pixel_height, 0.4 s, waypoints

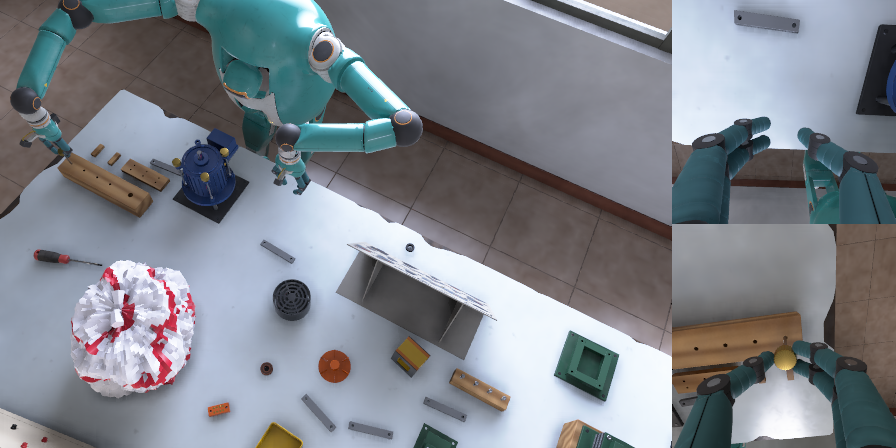R -796 1398 965, 0 100 1, -84 0 54, 18, tips 0 -19 146, 12 17 147, -12 16 147. L -83 1377 845, -1 100 0, -88 -1 47, 29, tips 0 24 145, 12 -23 146, -12 -23 146. Base. Camera 1529, 3 89 46, 100 -4 0

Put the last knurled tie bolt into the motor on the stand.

R061150131500499501483t500511495i500490496m500493497 L290183152500500501501t500500500i500500500m500500500 B500500500
